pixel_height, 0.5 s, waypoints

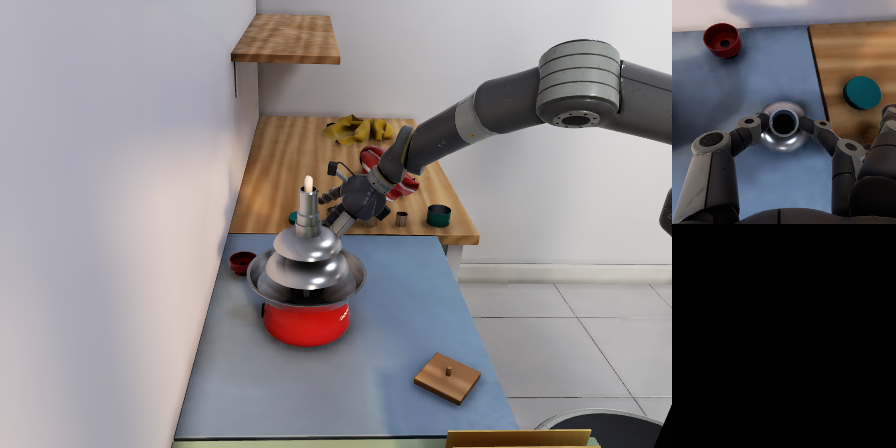R -11 590 1081, -64 77 8, 11 -1 99, 36, tips 0 -31 176, 30 124 158, 0 28 178, -30 122 160. Base. Camera 628, 2 46 89, 100 -4 0

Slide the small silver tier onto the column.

R321220075500500500482t500516495i500485511m500476492r500487510 B500500500
